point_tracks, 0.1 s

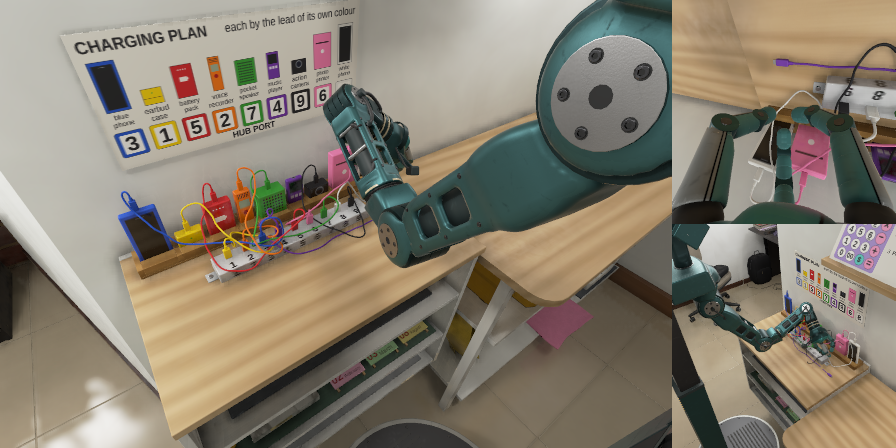R 117 -125 843, 13 39 91, -99 10 9, 23, tips 0 -20 153, 17 10 152, -17 10 153. Base. Camera 592, 1 -74 -67
0: (384.3, 139.8, 0.734)
1: (393.4, 169.4, 0.841)
2: (375.3, 171.4, 0.845)
3: (0.000, -0.020, 0.153)
4: (0.017, 0.010, 0.152)
5: (-0.017, 0.010, 0.153)
base: (0.000, 0.000, 0.000)

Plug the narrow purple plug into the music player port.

0: (374.4, 151.6, 0.744)
1: (392.5, 177.3, 0.845)
2: (375.5, 183.4, 0.852)
4: (0.016, 0.010, 0.152)
5: (-0.018, 0.010, 0.153)
